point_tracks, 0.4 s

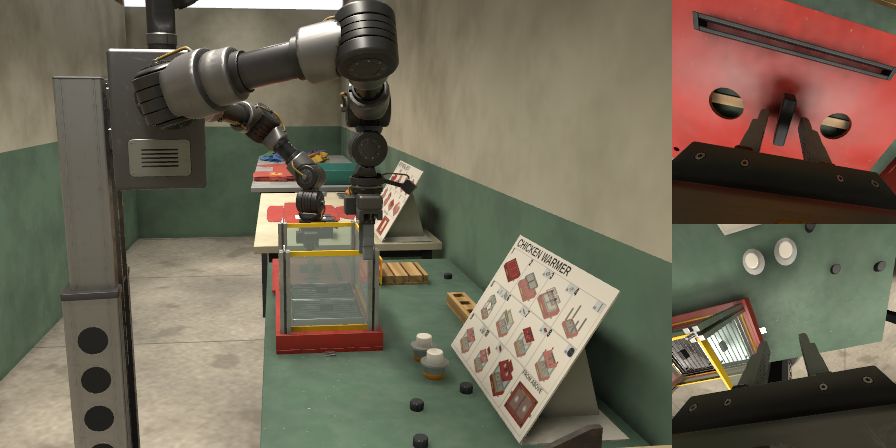R 61 54 1266, 0 98 20, 10 20 -98, 41. L -82 134 1993, 0 98 19, 10 19 -98, 42. Base. Camera 566, 0 -98 -20
0: (365.9, 191.2, 1.242)
1: (362.9, 246.1, 1.296)
2: (367.3, 253.4, 1.236)
10: (309.3, 228.2, 1.969)
11: (310.1, 267.5, 1.962)
12: (309.0, 262.4, 2.023)
base: (0.000, 0.000, 0.000)

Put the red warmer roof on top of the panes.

0: (365.9, 191.2, 1.242)
1: (362.9, 246.0, 1.296)
2: (367.2, 253.3, 1.236)
10: (309.1, 230.5, 1.971)
11: (310.0, 269.8, 1.964)
12: (308.9, 264.6, 2.025)
